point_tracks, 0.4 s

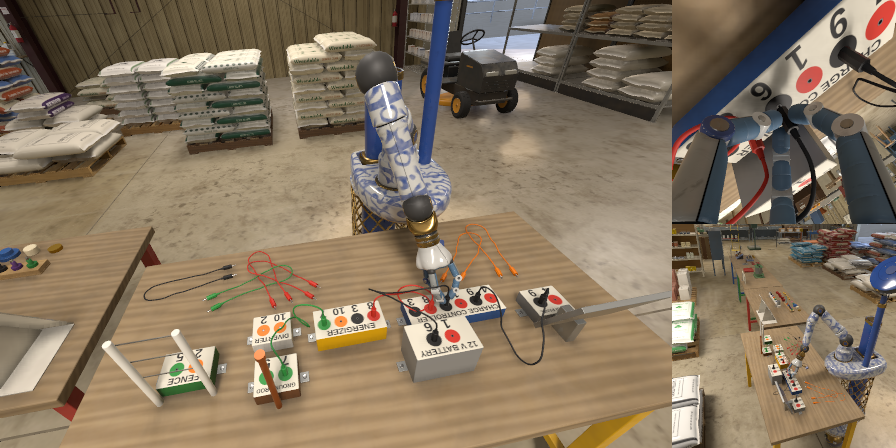R 286 191 796, 32 94 14, 45 -2 -89, 11, tips 0 -11 143, 15 5 146, -14 4 146. Base. Camera 714, -6 -80 -60
0: (430.9, 253.3, 0.779)
1: (439.0, 294.1, 0.810)
2: (448.0, 296.4, 0.782)
3: (0.000, -0.011, 0.143)
4: (0.015, 0.005, 0.146)
5: (-0.014, 0.004, 0.146)
base: (0.000, 0.000, 0.000)

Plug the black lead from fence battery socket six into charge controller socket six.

0: (444.9, 255.0, 0.735)
1: (439.7, 289.9, 0.803)
2: (451.6, 297.0, 0.772)
3: (0.000, -0.015, 0.143)
4: (0.018, 0.007, 0.145)
5: (-0.017, 0.006, 0.145)
